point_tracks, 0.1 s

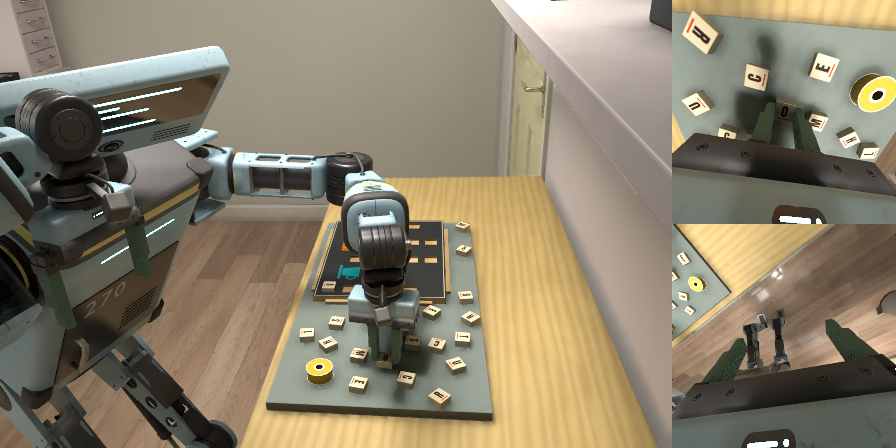R -278 81 727, 7 90 44, -47 42 -78, 110. L 86 224 1036, 7 90 42, -95 -7 30, 26. Base. Camera 1505, -7 -90 -44
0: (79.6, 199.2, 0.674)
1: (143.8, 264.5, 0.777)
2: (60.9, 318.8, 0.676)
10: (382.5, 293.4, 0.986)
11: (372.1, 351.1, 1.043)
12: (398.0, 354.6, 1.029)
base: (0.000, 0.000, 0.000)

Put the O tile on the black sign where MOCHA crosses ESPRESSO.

0: (79.4, 199.1, 0.674)
1: (143.6, 264.4, 0.777)
2: (60.7, 318.7, 0.676)
10: (382.6, 282.2, 0.988)
11: (379.2, 341.6, 1.041)
12: (390.6, 342.5, 1.036)
